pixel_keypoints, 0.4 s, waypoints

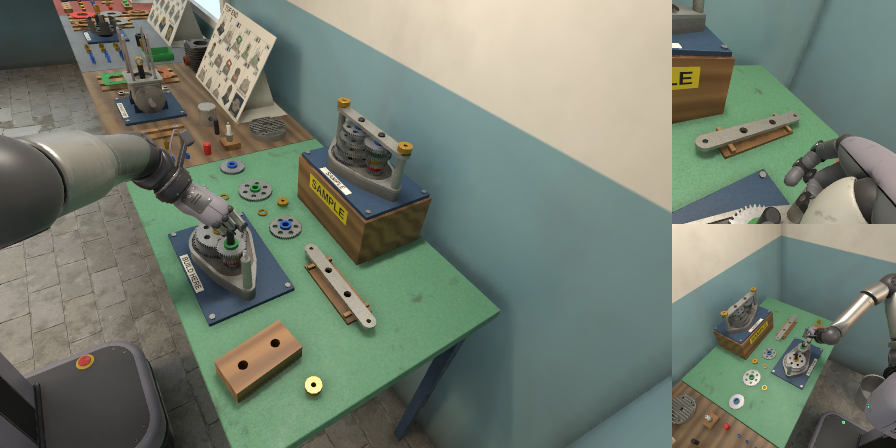R -200 -1 713, 13 42 90, 85 42 -32, 21, tips 13 16 90, 14 62 91, 5 36 60, -9 35 53. Base. Camera 636, 10 -74 -67

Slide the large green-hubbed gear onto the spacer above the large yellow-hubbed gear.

R375391563391438554409451554t500499500i499502499m500500502r500499501 B500500500
